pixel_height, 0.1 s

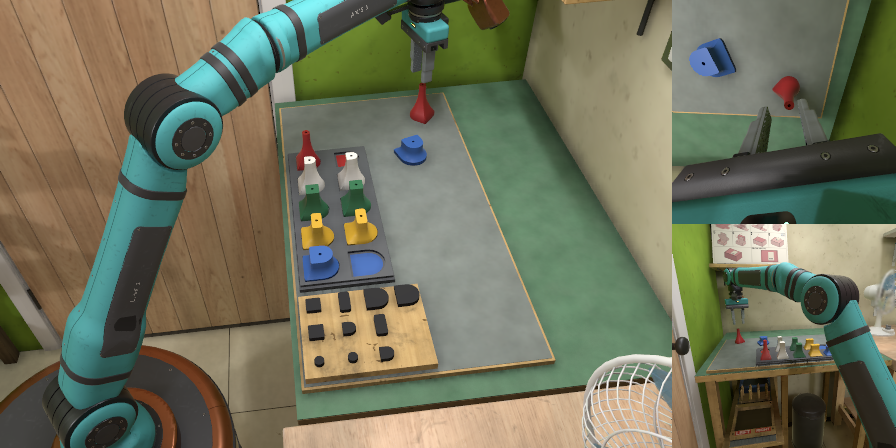R 149 693 1124, 0 100 -1, -37 0 93, 35. Base. Camera 823, -3 71 70, 100 4 0

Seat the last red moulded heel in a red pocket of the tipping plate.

R423072119501499500500 B500500500
